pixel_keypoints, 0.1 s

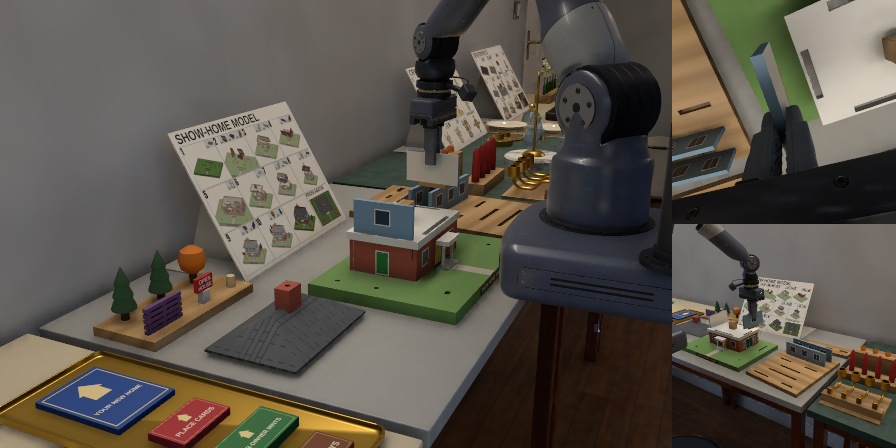R 190 -129 1455, 1 95 31, -55 27 -79, 7. Base. Camera 509, -1 -95 -30

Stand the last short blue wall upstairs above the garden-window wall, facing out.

R590319483591410481587413484 B500500500
